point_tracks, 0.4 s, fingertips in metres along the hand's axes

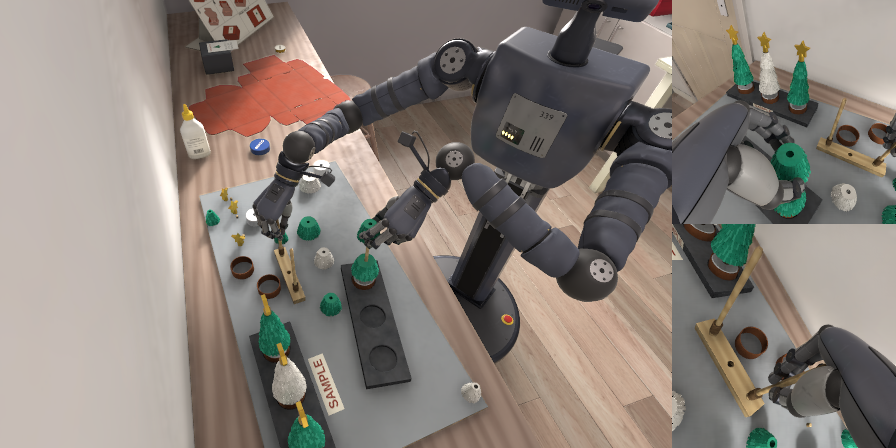R -142 23 990, -3 67 74, -61 58 -54, 0, tips 15 36 125, 24 52 126, 7 52 126, -10 40 66, -21 39 60. L 75 12 859, -54 37 76, 39 -69 61, 37, tips 15 -19 125, 24 -70 126, 6 -72 126, -10 -40 64, -22 -39 58. Base. Camera 883, 1 -66 -75
0: (273.7, 197.5, 0.901)
1: (280.7, 229.8, 0.996)
2: (275.0, 234.6, 0.985)
3 thumb: (0.015, 0.036, 0.125)
4 index: (0.024, 0.052, 0.126)
5 middle: (0.007, 0.052, 0.126)
6 ring: (-0.010, 0.040, 0.066)
7 little: (-0.021, 0.039, 0.060)
10: (407.8, 206.5, 0.767)
11: (374.4, 219.6, 0.876)
12: (365.5, 238.2, 0.841)
13 thumb: (0.015, -0.019, 0.125)
14 index: (0.024, -0.070, 0.126)
15 middle: (0.006, -0.072, 0.126)
16 ring: (-0.010, -0.040, 0.064)
17 little: (-0.022, -0.039, 0.058)
base: (0.000, 0.000, 0.000)

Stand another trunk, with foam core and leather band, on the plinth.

0: (273.7, 197.6, 0.901)
1: (280.6, 229.9, 0.996)
2: (275.1, 234.7, 0.985)
3 thumb: (0.015, 0.039, 0.124)
4 index: (0.023, 0.050, 0.126)
5 middle: (0.007, 0.051, 0.125)
6 ring: (-0.010, 0.040, 0.064)
7 little: (-0.021, 0.040, 0.058)
10: (405.3, 216.3, 0.789)
11: (372.8, 228.5, 0.896)
12: (364.7, 245.7, 0.864)
13 thumb: (0.015, -0.021, 0.125)
14 index: (0.024, -0.069, 0.125)
15 middle: (0.006, -0.070, 0.125)
17 little: (-0.021, -0.040, 0.058)
